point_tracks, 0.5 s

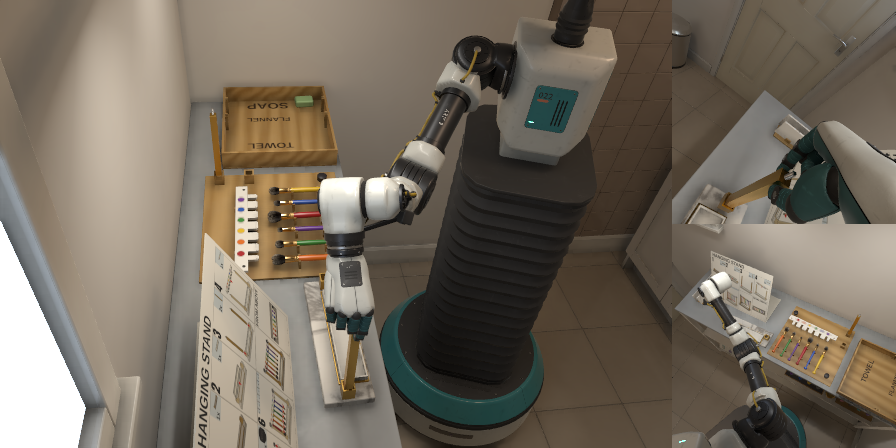R 32 176 981, -5 75 66, 16 66 -73, 3, tips 16 34 124, 16 61 125, 7 45 63, -10 43 56, -21 42 51. Base. Camera 1016, 6 -73 -68
0: (359.6, 278.6, 0.902)
1: (353.0, 321.8, 0.990)
2: (355.5, 332.7, 0.973)
3: (0.016, 0.034, 0.124)
4: (0.016, 0.061, 0.125)
5: (0.007, 0.045, 0.063)
6: (-0.010, 0.043, 0.056)
7: (-0.021, 0.042, 0.051)
base: (0.000, 0.000, 0.000)

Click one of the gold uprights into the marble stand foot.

0: (360.0, 273.8, 0.893)
1: (352.5, 314.6, 0.987)
2: (356.7, 332.2, 0.959)
3: (0.015, 0.023, 0.124)
4: (0.015, 0.070, 0.124)
5: (0.007, 0.044, 0.070)
6: (-0.010, 0.041, 0.060)
7: (-0.021, 0.040, 0.056)
base: (0.000, 0.000, 0.001)
